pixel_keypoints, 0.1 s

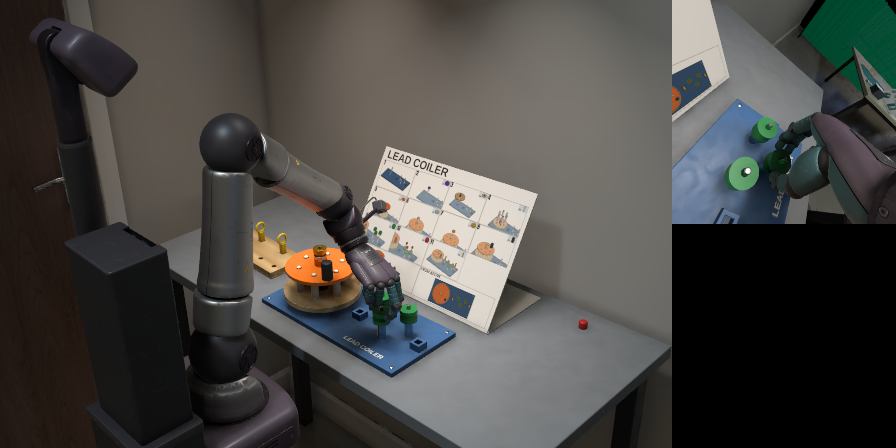R 92 169 1591, 5 90 44, 68 30 -67, 31, tips 14 22 125, 24 67 126, 6 68 126, -10 43 56, -22 42 51. Base. Camera 1733, -5 -90 -44

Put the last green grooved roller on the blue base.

R544546500535617502555633498t501495500i500507500m500506500r500499500l500500500 B500500500
